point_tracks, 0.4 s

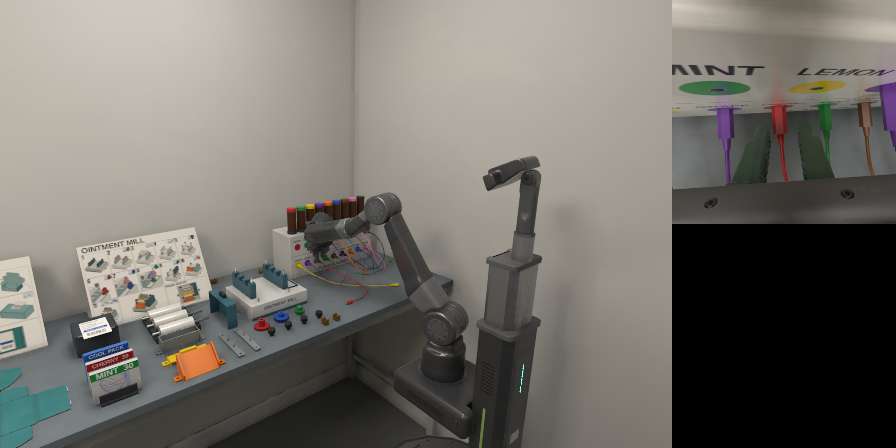R -74 151 1875, -5 69 73, 74 -46 49, 24. Base. Camera 732, -1 -96 -27
0: (319.2, 238.9, 1.788)
1: (314.8, 258.8, 1.864)
2: (322.2, 253.9, 1.886)
base: (0.000, 0.000, 0.000)

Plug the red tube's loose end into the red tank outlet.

0: (328.5, 235.9, 1.748)
1: (320.4, 257.3, 1.814)
2: (326.5, 252.2, 1.843)
